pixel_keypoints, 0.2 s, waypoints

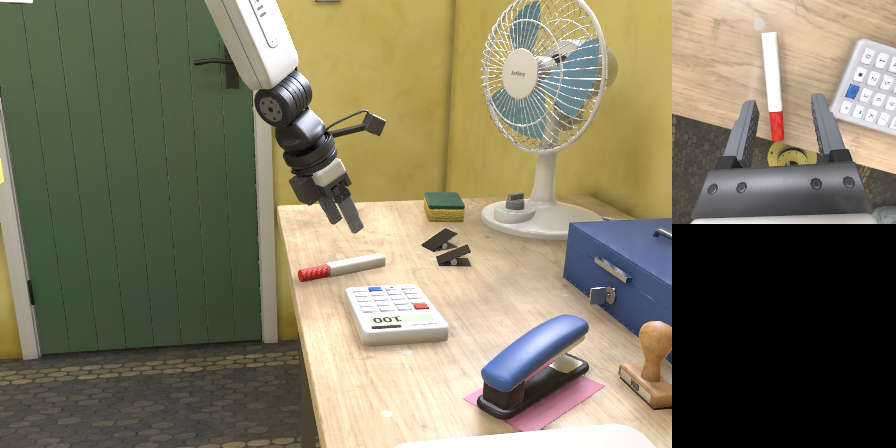R 11 -7 891, 40 79 46, 52 22 -83, 45. Camera 352, 0 -95 -30

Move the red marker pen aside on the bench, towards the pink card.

R465395522490495519513510519
